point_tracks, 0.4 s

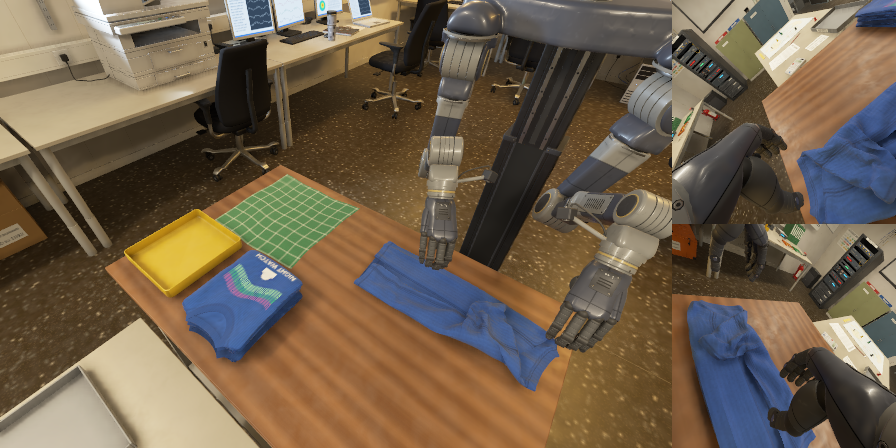R 242 70 781, -1 73 68, -11 68 -73, 48, tips 15 18 124, 21 79 125, 4 81 125, -12 80 122, -27 82 109. L 433 186 634, -1 73 69, 65 -52 56, 65, tips 15 -7 125, 21 -87 126, 4 -88 126, -12 -88 122, -28 -89 109. Base. Camera 1514, 1 -73 -68
0: (449.3, 214.7, 0.698)
1: (435.3, 242.1, 0.805)
2: (438.7, 263.4, 0.756)
3: (0.015, 0.018, 0.124)
4: (0.021, 0.079, 0.125)
5: (0.004, 0.081, 0.125)
6: (-0.012, 0.080, 0.122)
7: (-0.027, 0.082, 0.109)
10: (593.3, 282.0, 0.552)
11: (565.2, 305.1, 0.658)
12: (553.2, 335.4, 0.610)
13: (0.015, -0.007, 0.125)
14: (0.021, -0.087, 0.126)
15: (0.004, -0.088, 0.126)
16: (-0.012, -0.088, 0.122)
17: (-0.028, -0.089, 0.109)
base: (0.000, 0.000, 0.000)

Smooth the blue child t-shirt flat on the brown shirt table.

0: (418.0, 219.8, 0.709)
1: (410.9, 247.0, 0.813)
2: (407.2, 265.1, 0.772)
3: (0.015, 0.023, 0.124)
4: (0.021, 0.074, 0.125)
5: (0.004, 0.077, 0.125)
6: (-0.012, 0.074, 0.122)
7: (-0.027, 0.075, 0.109)
10: (581.4, 298.0, 0.552)
11: (556.1, 320.7, 0.654)
12: (543.2, 345.9, 0.617)
13: (0.015, -0.015, 0.125)
14: (0.021, -0.079, 0.126)
15: (0.004, -0.077, 0.126)
16: (-0.012, -0.079, 0.122)
17: (-0.028, -0.082, 0.109)
